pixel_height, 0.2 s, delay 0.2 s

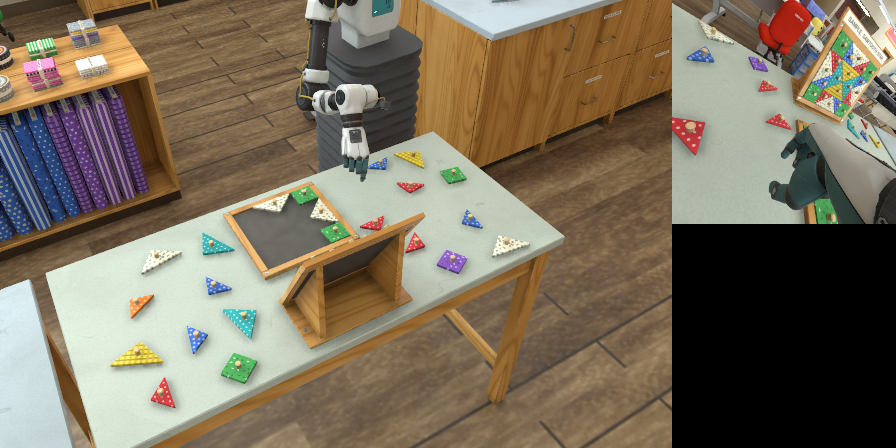R 48 1098 1421, 0 100 0, 14 0 -99, 22, tips 15 21 124, 15 73 126, 6 44 74, -10 41 66, -22 39 59. Base. Camera 1182, -2 68 74, 100 2 0

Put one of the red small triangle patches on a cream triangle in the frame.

R393170077500468499501t500500500i500500500m500500500r500500500l501500501 B500500500
